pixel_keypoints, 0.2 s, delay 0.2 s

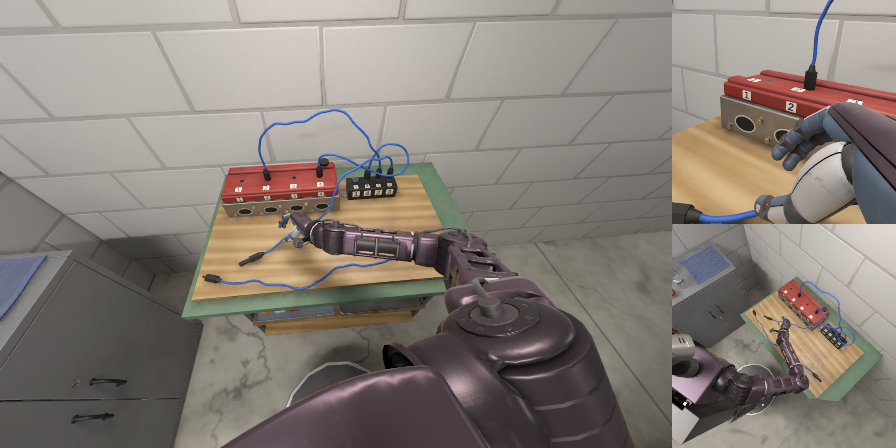R -153 24 664, -67 43 60, -26 -90 35, 31, tips 13 18 105, 20 61 105, 5 60 105, -9 34 56, -18 33 50. Base. Head -25 52. Camera 644, 0 -61 -79

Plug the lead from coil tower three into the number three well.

R442499505427540508422523501t500500500m500500500r500500500l501500499 B500500500
